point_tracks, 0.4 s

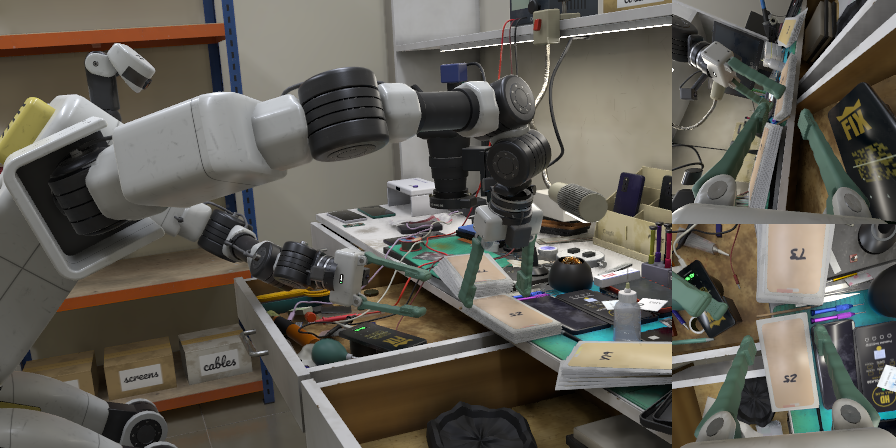R 269 114 1176, -3 86 52, 95 -13 27, 93. L 144 121 1219, 88 17 -44, -12 98 14, 48. Camera 409, -8 -97 -21
0: (505.0, 229.8, 1.114)
1: (464.0, 295.8, 1.161)
2: (523.7, 285.0, 1.192)
10: (355.9, 278.2, 1.272)
11: (414.7, 311.1, 1.223)
12: (420.0, 273.3, 1.214)

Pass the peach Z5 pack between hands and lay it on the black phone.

0: (505.1, 233.8, 1.115)
1: (464.3, 299.6, 1.163)
2: (523.9, 288.6, 1.193)
10: (355.8, 278.2, 1.271)
11: (414.6, 311.1, 1.223)
12: (419.9, 273.3, 1.214)
